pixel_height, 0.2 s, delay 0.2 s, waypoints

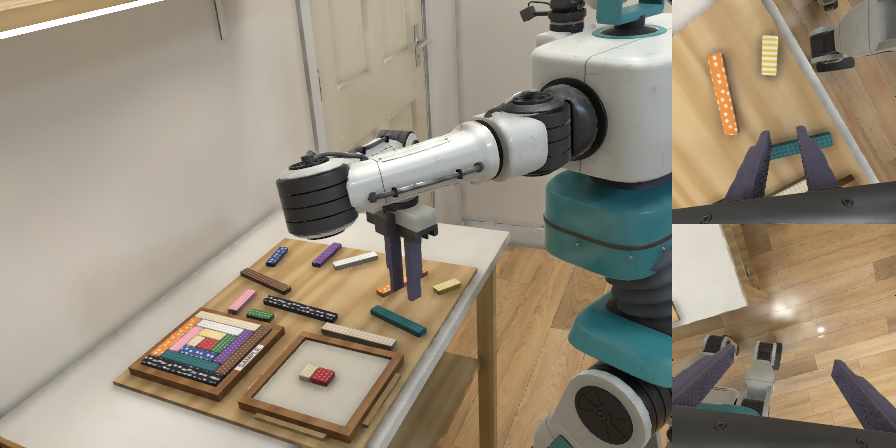R 424 418 1297, 0 100 0, 80 0 60, 128. L 55 606 978, -1 100 0, 60 0 -80, 34. Camera 669, -5 43 90, 99 11 0

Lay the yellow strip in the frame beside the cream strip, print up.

R563110251500501500500 L446273043501523499500
